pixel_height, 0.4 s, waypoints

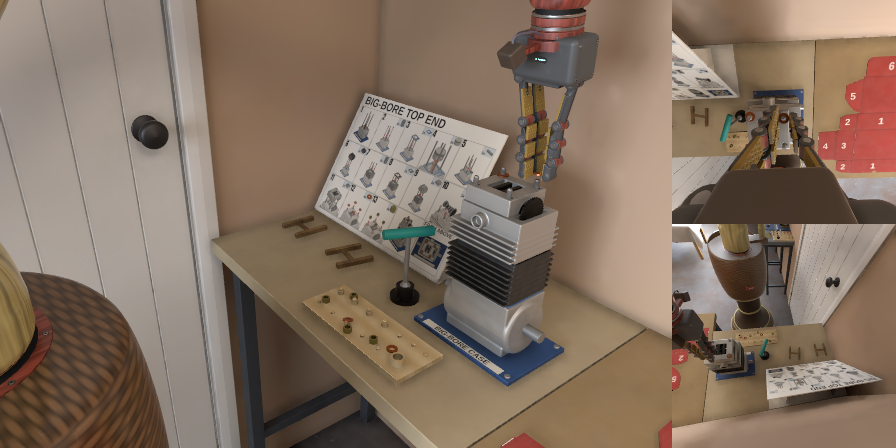R 289 266 738, 8 100 6, 58 0 -81, 16. Base. Camera 562, 0 44 90, 100 0 0

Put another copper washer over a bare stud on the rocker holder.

R540164295500500500498
